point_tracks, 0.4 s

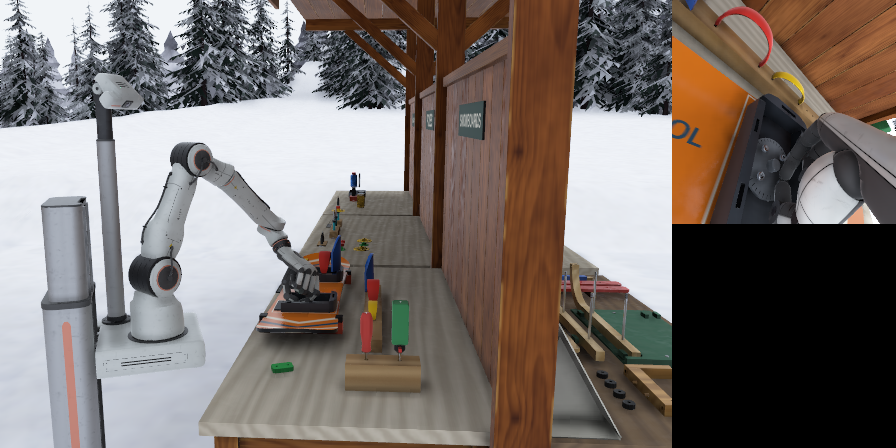R -126 271 2045, -12 99 -12, 92 7 -39, 0, tips 24 52 155, 26 78 157, 9 62 97, -15 58 86, -30 57 78. Base. Camera 677, 0 -99 -17
0: (302.2, 268.1, 2.059)
1: (295.0, 303.2, 2.049)
2: (300.3, 303.9, 2.041)
3: (0.024, 0.052, 0.155)
4: (0.026, 0.078, 0.157)
5: (0.009, 0.062, 0.097)
6: (-0.015, 0.058, 0.086)
7: (-0.030, 0.057, 0.078)
base: (0.000, 0.000, 0.000)

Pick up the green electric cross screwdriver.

0: (302.2, 268.2, 2.059)
1: (294.6, 303.2, 2.049)
2: (300.7, 304.0, 2.040)
3: (0.024, 0.049, 0.154)
4: (0.025, 0.084, 0.157)
5: (0.009, 0.062, 0.100)
6: (-0.014, 0.056, 0.091)
7: (-0.030, 0.055, 0.083)
